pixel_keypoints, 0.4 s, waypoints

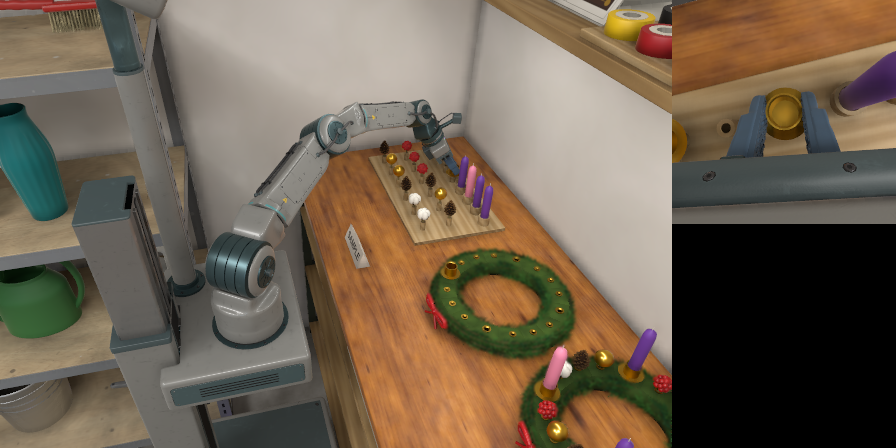R 356 -171 1595, 59 61 52, 6 61 -79, 27. Base. Camera 909, -2 -79 -61

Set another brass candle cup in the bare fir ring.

R597369497616406495618415499 B500500500
